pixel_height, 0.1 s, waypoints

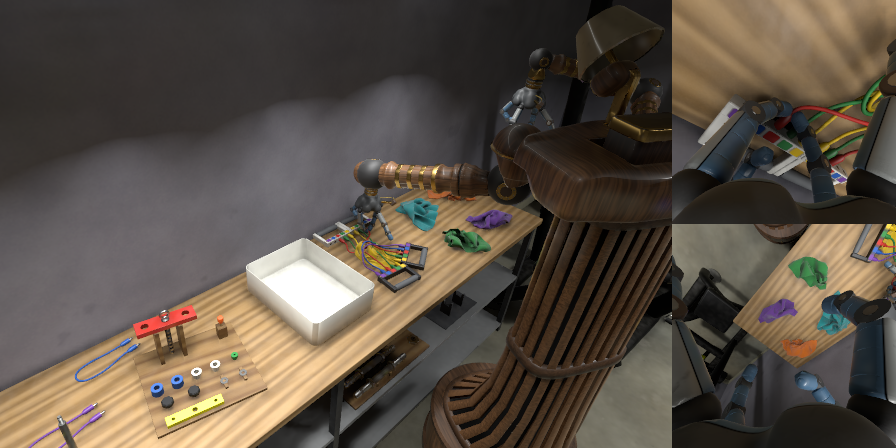R 785 644 1755, 0 100 0, -69 0 72, 163, tips 0 -148 155, 80 0 179, 0 35 132, -80 0 179. L 198 1152 1764, -4 100 -5, 69 -1 -73, 165, tips 0 150 153, 11 14 177, 0 -34 132, -12 16 177. Base. Camera 1170, 3 54 84, 100 -5 0

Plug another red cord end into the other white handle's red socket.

R519130526500499500499t500500500i500500500m500500500r500500500 L363226018502499500500t500499500i483487490m500501500r517485491 B500500500
